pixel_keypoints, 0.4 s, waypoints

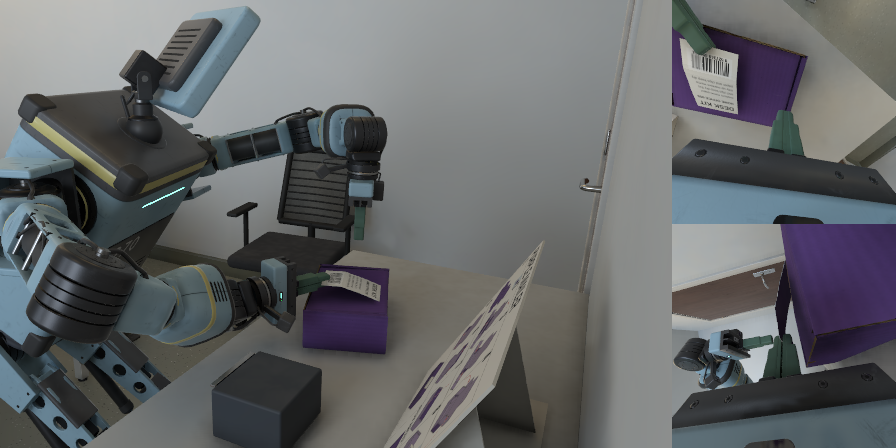R -27 106 1057, 80 -15 59, -4 96 29, 0. L 48 20 1160, -4 95 30, 8 -29 95, 0. Base. Camera 510, 4 -96 -29

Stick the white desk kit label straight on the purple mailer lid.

R431609503485583503485592502 L537474421534561423534566422 B500500500
